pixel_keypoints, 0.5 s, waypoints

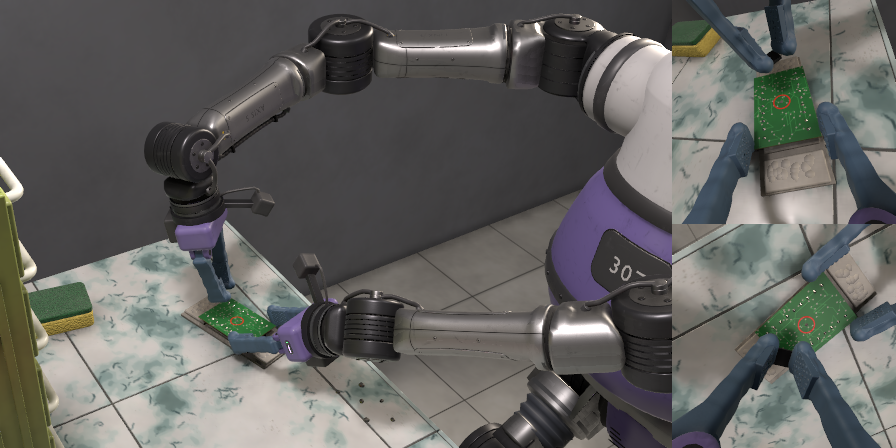R -157 85 1199, 16 83 53, -11 55 -83, 12. L -102 140 1175, -70 8 71, 63 -40 66, 59. Camera 803, 5 -83 -55

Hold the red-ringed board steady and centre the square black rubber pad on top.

R380509494402610492398628495 L484656500442635499404676501
